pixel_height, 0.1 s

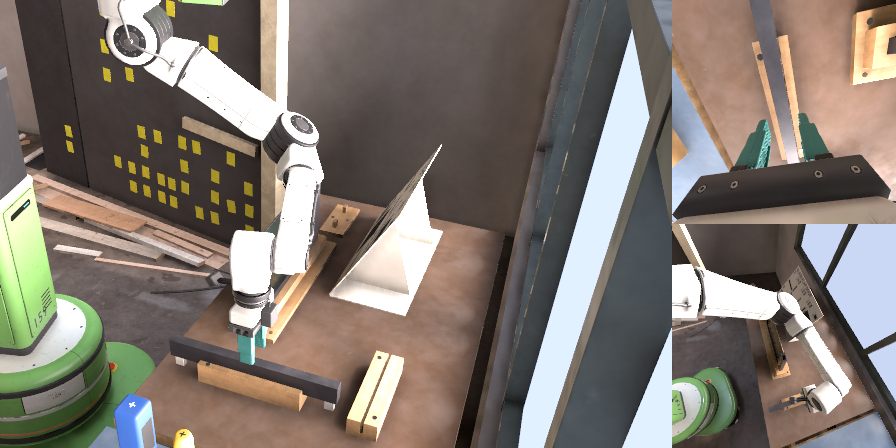R -113 865 961, 0 100 1, 33 -1 94, 40. Base. Camera 970, 3 51 86, 100 -6 0

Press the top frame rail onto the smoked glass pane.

R252348104500500500500
